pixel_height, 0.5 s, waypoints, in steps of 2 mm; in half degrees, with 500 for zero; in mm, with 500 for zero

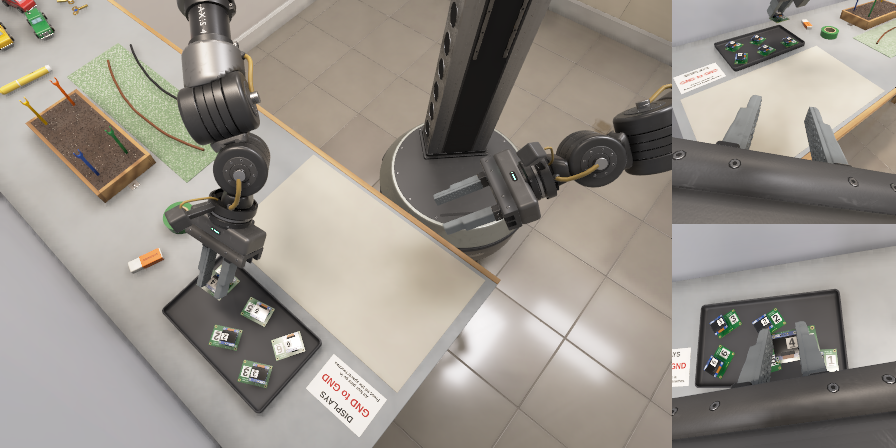R -220 636 219, -35 74 -57, -83 4 56, 26. L 148 597 318, -90 40 -18, -12 18 98, 48. Camera 1556, -4 89 45, 100 4 0

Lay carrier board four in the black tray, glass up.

R184307436506517503474 L446211479
